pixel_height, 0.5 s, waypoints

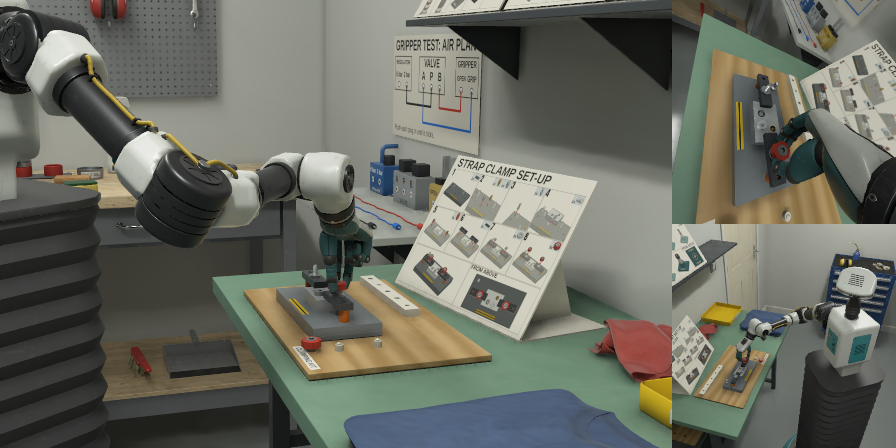R 4 387 1458, -1 100 0, 30 1 96, 25, tips 15 27 124, 24 67 126, 6 66 126, -10 41 58, -21 41 53. Base. Camera 481, 0 19 98, 100 0 0

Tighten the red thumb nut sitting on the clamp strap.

R337281094500611499485t501510497i499494499m500494497r499501498l500501498 B500500500
